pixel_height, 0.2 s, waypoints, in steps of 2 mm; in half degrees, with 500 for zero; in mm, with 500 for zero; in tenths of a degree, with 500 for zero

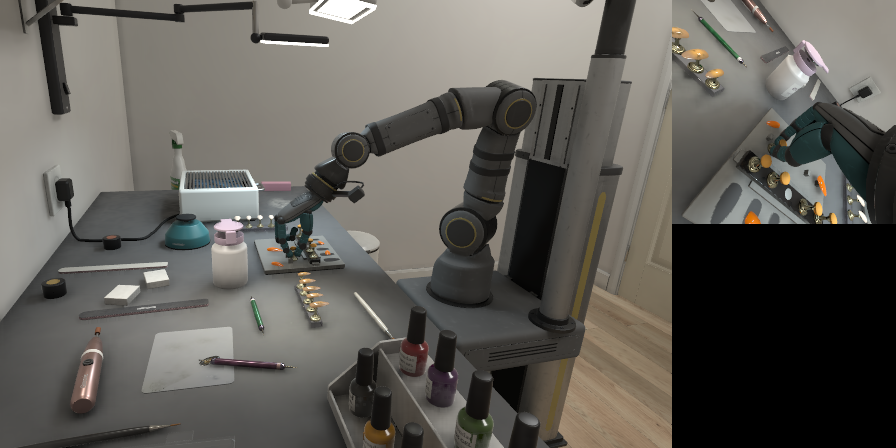R -67 316 784, 0 100 0, -96 0 -29, 0, tips 13 31 104, 14 46 105, 5 37 59. Base. Camera 1093, 1 31 95, 100 -4 0

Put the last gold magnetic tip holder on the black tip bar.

R298234404500500500501t500502499i500500500m500500501 B500499500
